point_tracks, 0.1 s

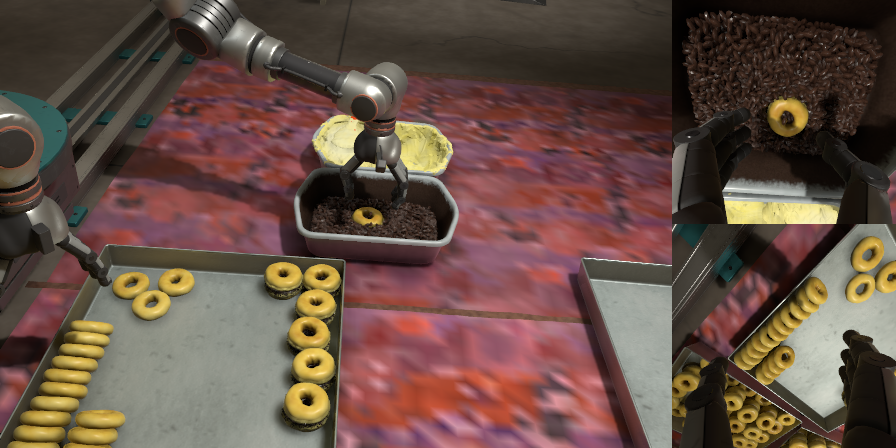R -385 91 853, -5 81 58, 68 -40 62, 126, tips 0 -75 145, 23 74 147, 0 74 147, -23 74 147. L 75 -61 1317, -5 81 58, -100 -8 2, 76, tips 0 47 145, 23 -46 147, 0 -46 147, -23 -46 147. Base. Camera 787, 5 -81 -58
0: (22.0, 218.0, 0.783)
1: (-12.6, 319.7, 0.808)
2: (93.5, 267.8, 0.898)
3: (0.000, -0.075, 0.145)
4: (0.023, 0.074, 0.147)
5: (0.000, 0.074, 0.147)
6: (-0.023, 0.074, 0.147)
10: (377.0, 141.1, 1.247)
11: (348.5, 191.5, 1.318)
12: (395.3, 195.0, 1.316)
13: (0.000, 0.047, 0.145)
14: (0.023, -0.046, 0.147)
15: (0.000, -0.046, 0.147)
16: (-0.023, -0.046, 0.147)
base: (0.000, 0.000, 0.000)

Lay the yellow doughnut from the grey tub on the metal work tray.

0: (25.4, 230.0, 0.794)
1: (-8.8, 330.0, 0.818)
2: (95.7, 277.7, 0.908)
10: (376.3, 149.3, 1.257)
11: (347.9, 198.8, 1.328)
12: (394.5, 202.4, 1.326)
